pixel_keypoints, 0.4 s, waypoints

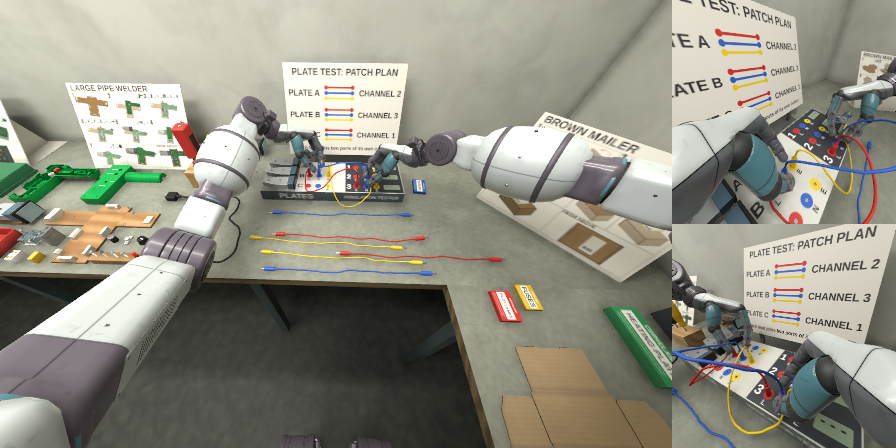R 113 -158 755, -58 60 55, -21 -77 60, 8, tips 22 38 153, 23 78 155, 9 55 92. L -66 -210 788, 47 80 36, -62 59 -52, 10, tips 21 -36 153, 23 -78 155, 9 -54 93. Base. Camera 1352, 0 -63 -78

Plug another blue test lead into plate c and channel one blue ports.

R572339351544396378542390372t500500500i500500500m500500500 L450316361468376385473373381t500498500i500500500m500500500 B500500500
